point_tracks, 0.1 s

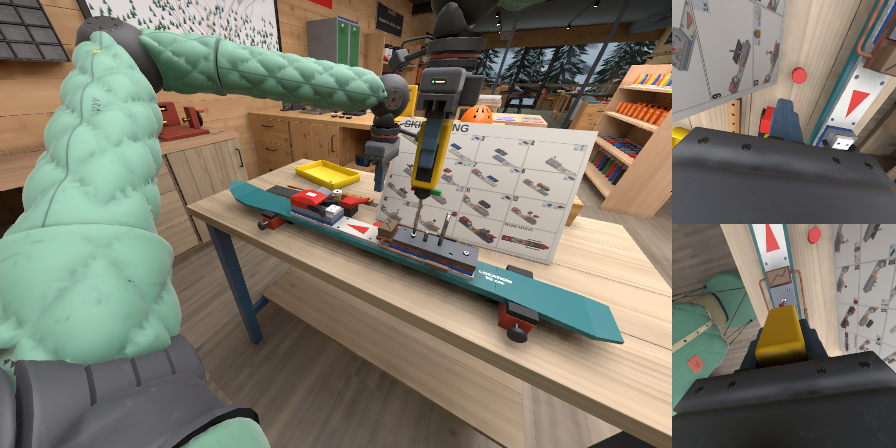R 159 -114 377, 0 84 55, 54 -46 70, 42. L 116 -100 602, 0 84 55, -54 46 -70, 0. Base. Camera 1223, 0 -84 -55
0: (449.0, 68.5, 0.311)
1: (424.7, 159.9, 0.355)
2: (433.7, 150.7, 0.399)
10: (383.0, 139.2, 0.536)
11: (376.5, 187.0, 0.595)
12: (379.5, 184.4, 0.609)
base: (0.000, 0.000, 0.000)

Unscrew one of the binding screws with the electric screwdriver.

0: (447.5, 76.3, 0.316)
1: (424.3, 164.6, 0.364)
2: (431.9, 156.5, 0.400)
10: (383.0, 139.2, 0.536)
11: (376.5, 186.9, 0.595)
12: (379.5, 184.4, 0.609)
